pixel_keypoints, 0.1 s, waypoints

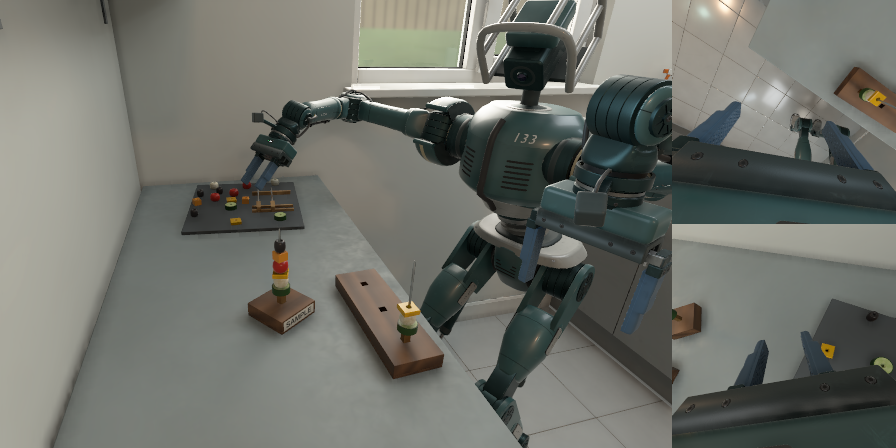R -205 -105 1065, -50 84 -19, -74 -31 60, 45. L 277 81 498, -3 91 42, -59 -36 72, 110. Base. Camera 508, 3 -91 -42

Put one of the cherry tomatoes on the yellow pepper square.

R425375567408434570394425568 L767459501 B500500500
